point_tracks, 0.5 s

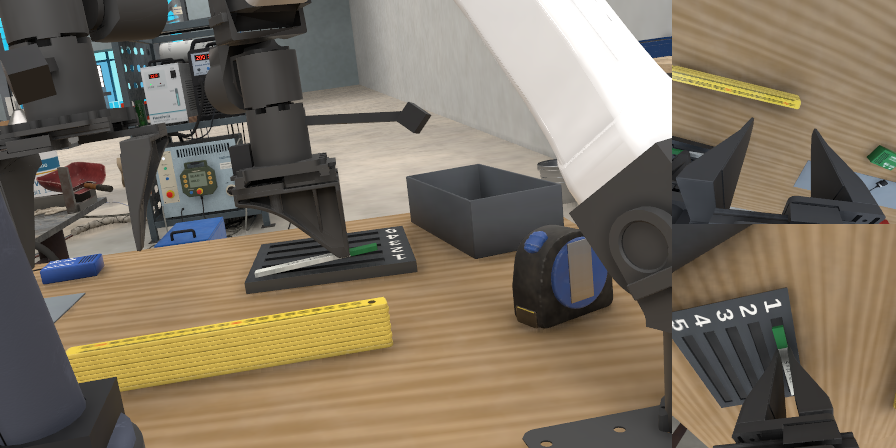R 6 20 677, 15 97 18, 0 18 -98, 11. L -180 14 482, 16 97 20, -98 18 -8, 75. Camera 203, -14 -97 -22
0: (322.5, 123.0, 0.656)
1: (340.6, 240.1, 0.692)
2: (340.8, 246.6, 0.662)
10: (38.7, 72.5, 0.458)
11: (12.9, 255.8, 0.478)
12: (148.2, 230.9, 0.486)

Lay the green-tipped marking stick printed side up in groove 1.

0: (341.2, 123.2, 0.656)
1: (348.6, 241.0, 0.693)
2: (348.7, 247.1, 0.667)
10: (38.8, 72.4, 0.458)
11: (12.9, 255.8, 0.478)
12: (148.3, 230.9, 0.486)
